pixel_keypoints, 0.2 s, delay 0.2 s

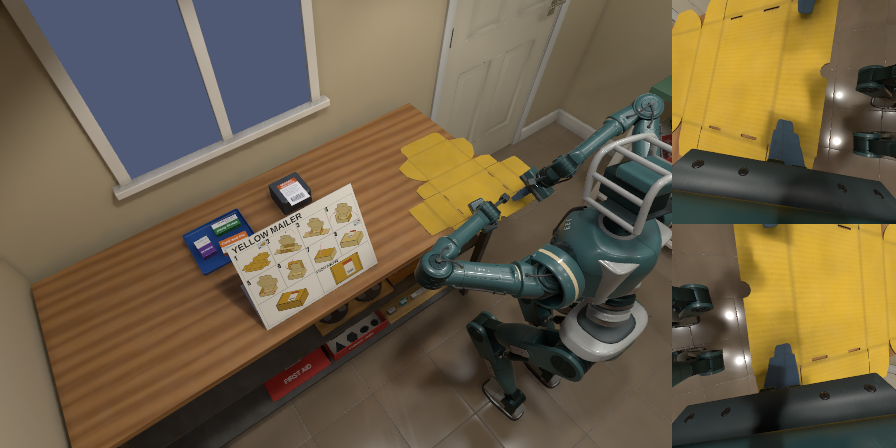R 656 -97 1573, -42 43 80, -57 -81 14, 0. L 504 -22 1527, 19 6 98, 44 89 -14, 0. Base. Camera 2095, -5 -61 -79

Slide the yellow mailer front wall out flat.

R703413513676445504672435505 L646481495642488496639481496 B500500500
